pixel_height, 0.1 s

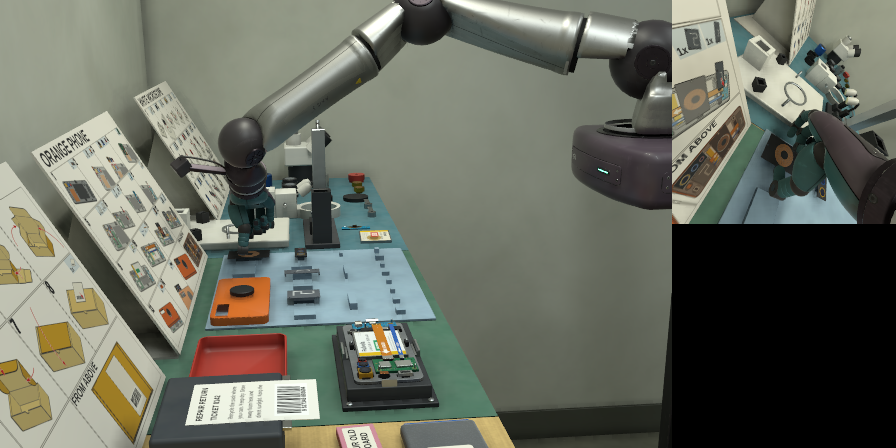R -169 388 1307, 0 100 0, -6 0 100, 31, tips 16 15 107, 16 79 108, 6 44 75, -9 40 66, -21 39 59. Base. Camera 406, -1 25 97, 100 2 0

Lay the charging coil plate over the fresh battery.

R243255009500500500501t500500500i500501500m500500500r500500500l500500501
